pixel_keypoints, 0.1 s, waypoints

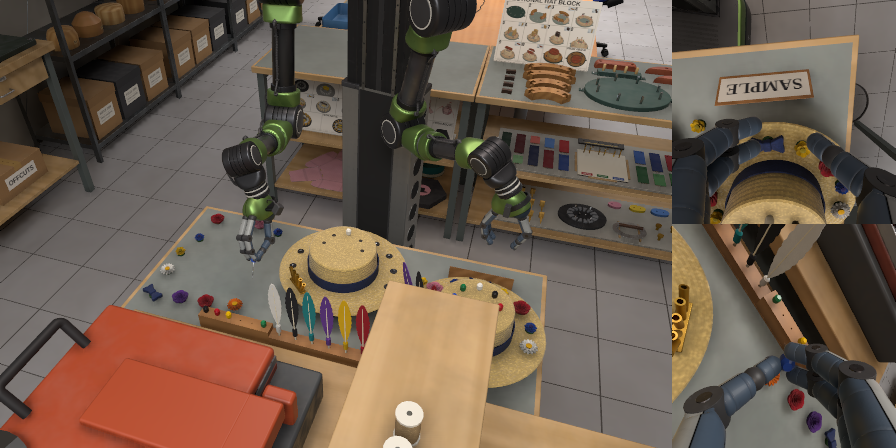R -198 76 1377, -9 99 -5, -65 -10 -76, 2, tips 0 -11 144, 12 9 146, -12 9 146. L 418 41 1407, 1 78 62, 88 29 -38, 40, tips 0 29 146, 12 -28 146, -12 -28 146. Base. Camera 1086, -1 -78 -62

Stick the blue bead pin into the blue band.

R435459504431532503426531511t500506497i500495498m500496498 L673466500675529501655519499t500500500i500500500m500500500 B500500500
